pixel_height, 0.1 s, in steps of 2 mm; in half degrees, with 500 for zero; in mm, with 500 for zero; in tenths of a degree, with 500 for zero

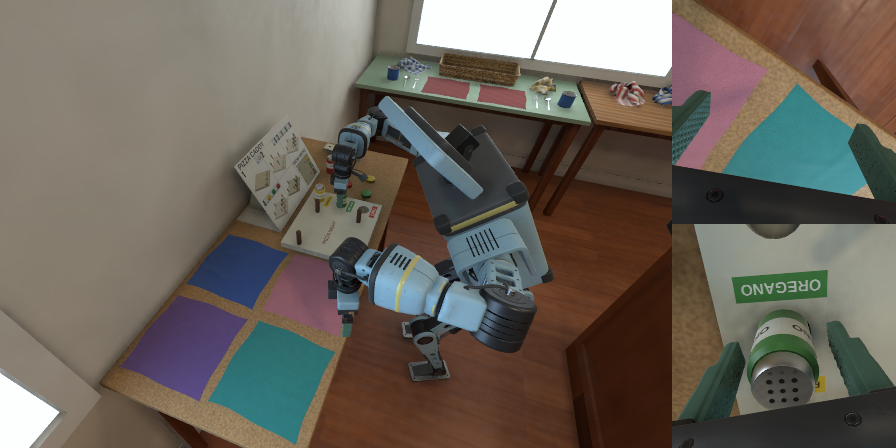R 48 895 1076, 1 100 0, -17 0 -98, 66. L 45 776 485, 0 100 0, 4 0 -100, 110. Base. Camera 1749, 2 69 72, 100 -3 0

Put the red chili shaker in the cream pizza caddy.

R341197430 L344310486 B500500500
